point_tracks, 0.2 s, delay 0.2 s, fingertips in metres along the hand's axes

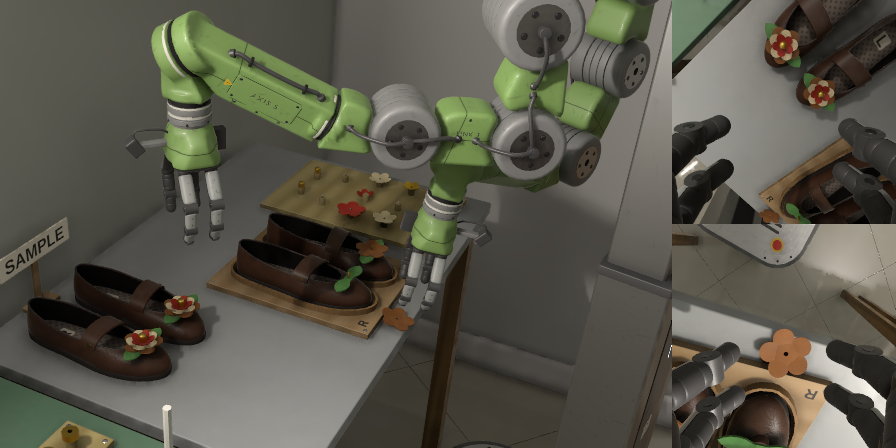R 131 104 1473, -22 84 50, -8 50 -86, 61, tips 18 -39 146, 18 38 146, -18 39 147, -18 -39 147. L -206 -10 1276, -6 87 50, -41 -48 78, 77, tips 18 47 147, 18 -47 147, -18 -47 147, -18 47 147. Base. Camera 883, 6 -86 -50
0: (434.2, 225.6, 1.412)
1: (414.3, 272.7, 1.508)
2: (414.1, 300.3, 1.438)
3 thumb: (0.018, -0.039, 0.146)
4 index: (0.018, 0.038, 0.146)
5 middle: (-0.018, 0.039, 0.147)
6 ring: (-0.018, -0.039, 0.147)
10: (189.5, 139.3, 1.216)
11: (181.8, 200.3, 1.313)
12: (201.2, 232.2, 1.238)
13 thumb: (0.018, 0.047, 0.147)
14 index: (0.018, -0.047, 0.147)
15 middle: (-0.018, -0.047, 0.147)
16 ring: (-0.018, 0.047, 0.147)
base: (0.000, 0.000, 0.000)

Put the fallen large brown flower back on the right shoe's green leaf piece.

0: (431.1, 246.5, 1.425)
1: (414.7, 290.7, 1.524)
2: (404.9, 317.5, 1.455)
3 thumb: (0.018, -0.038, 0.146)
5 middle: (-0.018, 0.038, 0.147)
10: (189.5, 139.2, 1.216)
11: (181.8, 200.1, 1.314)
12: (201.3, 232.3, 1.238)
16 ring: (-0.018, 0.046, 0.147)
